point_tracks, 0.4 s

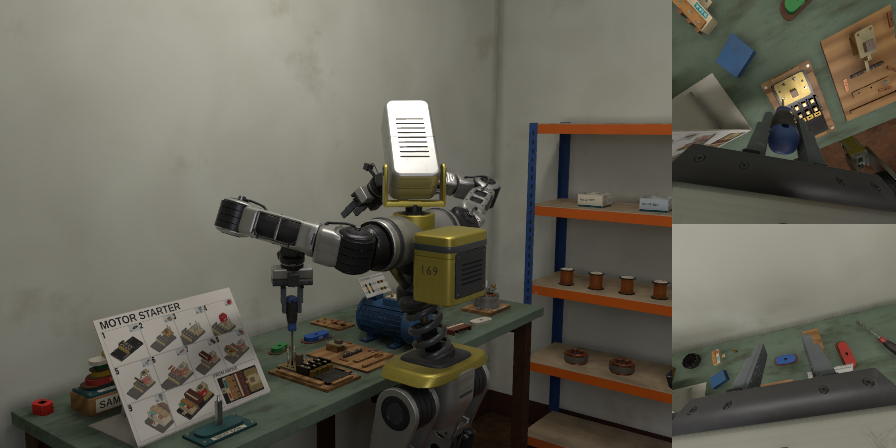R 48 -36 2287, -59 54 60, 66 -11 74, 50. L -124 235 2015, -2 97 24, 99 -2 17, 32. Base. Camera 717, 0 -99 -14
0: (373.7, 190.1, 2.215)
1: (343.0, 212.8, 2.261)
2: (357.3, 210.6, 2.313)
10: (291.1, 266.1, 1.986)
11: (300.0, 306.8, 2.019)
12: (281.4, 307.5, 2.011)
base: (0.000, 0.000, 0.000)

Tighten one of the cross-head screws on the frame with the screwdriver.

0: (373.7, 190.2, 2.215)
1: (343.1, 212.8, 2.261)
2: (357.3, 210.7, 2.313)
10: (293.8, 265.3, 1.993)
11: (294.1, 305.2, 2.034)
12: (286.5, 308.6, 1.996)
